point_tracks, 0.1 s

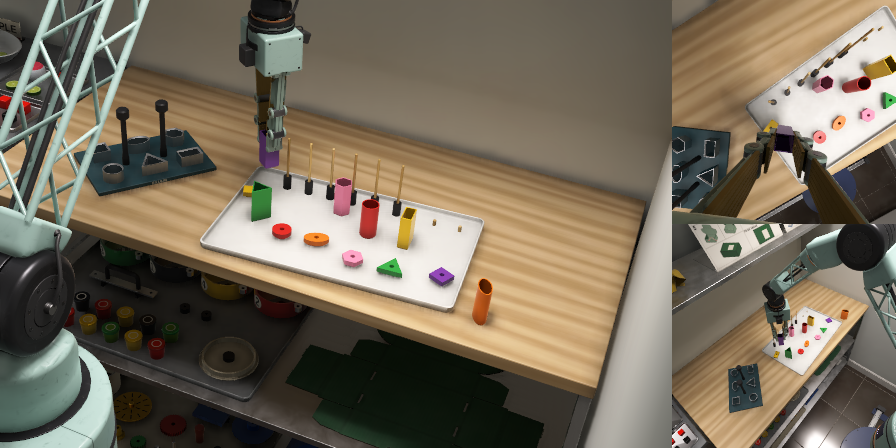R -135 -181 1921, -5 82 58, 47 53 -71, 30. Base. Camera 1987, 7 -82 -57
0: (269.6, 81.2, 1.852)
1: (263.7, 128.7, 1.939)
2: (274.0, 140.0, 1.903)
base: (0.000, 0.000, 0.000)

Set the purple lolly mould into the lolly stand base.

0: (246.4, 68.4, 1.853)
1: (243.6, 119.6, 1.929)
2: (247.7, 124.2, 1.915)
